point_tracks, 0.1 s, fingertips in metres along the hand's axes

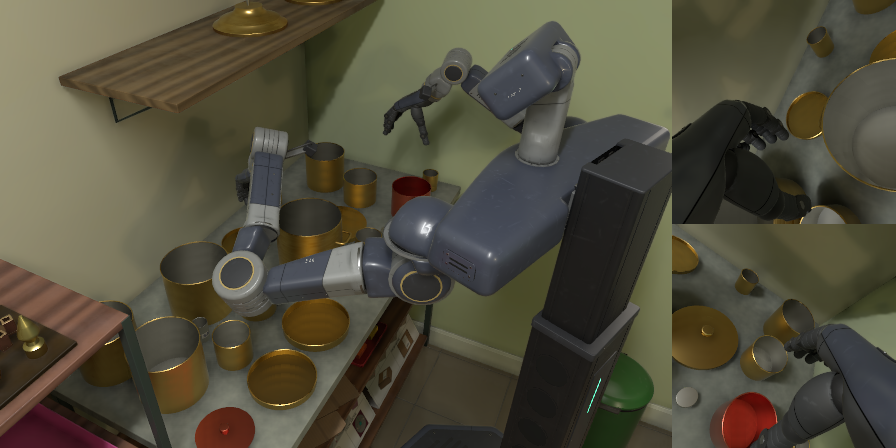R 187 -236 1499, 1 81 58, -83 -32 46, 96, tips 15 -12 123, 21 106 124, 4 106 125, -13 107 122, -28 104 102. L -168 -39 1317, 1 84 54, 44 48 -76, 66, tips 15 -8 125, 21 -86 125, 4 -92 125, -12 -90 122, -27 -91 108. Base. Camera 970, -1 -81 -58
0: (407.8, 91.8, 1.429)
1: (424.6, 139.9, 1.472)
2: (386.1, 129.2, 1.526)
3 thumb: (0.015, -0.012, 0.123)
4 index: (0.021, 0.106, 0.124)
5 middle: (0.004, 0.106, 0.125)
6 ring: (-0.013, 0.107, 0.122)
7 little: (-0.028, 0.104, 0.102)
10: (259.3, 160.2, 1.253)
11: (270.1, 215.0, 1.285)
12: (257.3, 198.3, 1.350)
13 thumb: (0.015, -0.008, 0.125)
14 index: (0.021, -0.086, 0.125)
15 middle: (0.004, -0.092, 0.125)
16 ring: (-0.012, -0.090, 0.122)
17 little: (-0.027, -0.091, 0.108)
base: (0.000, 0.000, 0.000)

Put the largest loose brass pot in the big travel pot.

0: (407.8, 91.8, 1.429)
1: (424.6, 139.9, 1.472)
2: (386.1, 129.3, 1.526)
10: (239.2, 170.9, 1.245)
11: (252.3, 225.9, 1.276)
12: (238.6, 208.4, 1.343)
13 thumb: (0.015, -0.006, 0.124)
14 index: (0.021, -0.087, 0.125)
15 middle: (0.004, -0.091, 0.125)
17 little: (-0.027, -0.092, 0.109)
